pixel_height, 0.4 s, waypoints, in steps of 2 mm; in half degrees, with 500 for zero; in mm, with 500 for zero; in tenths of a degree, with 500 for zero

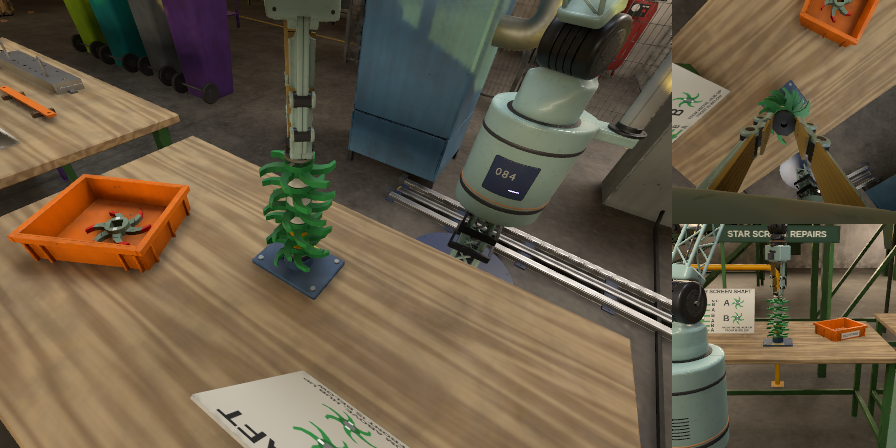R -40 230 451, 0 100 0, -19 0 98, 42. Base. Camera 1320, 5 68 74, 100 -8 0

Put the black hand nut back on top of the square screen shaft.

R298136544500500500484 B500501500
